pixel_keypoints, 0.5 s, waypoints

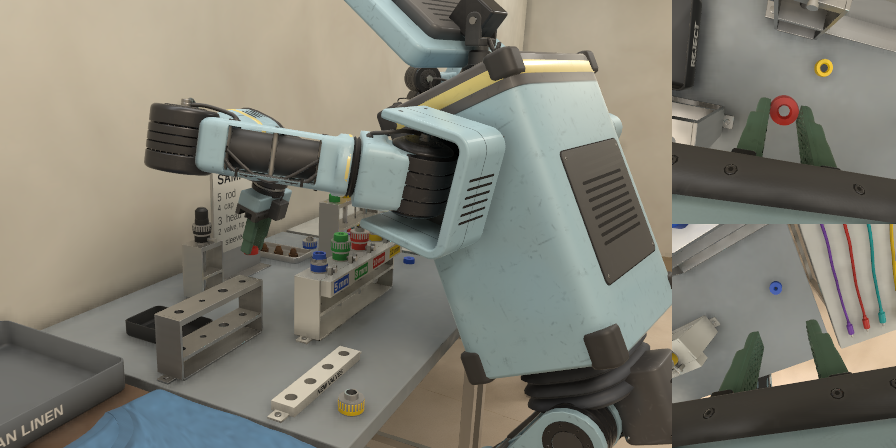R 200 -143 1560, -2 97 25, 65 -18 74, 44. L -166 41 1265, -29 88 38, 48 -21 85, 28. Base. Camera 501, 2 -97 -26

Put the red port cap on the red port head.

R583339500573415500587410500 L517375502504455500494461504 B500500500
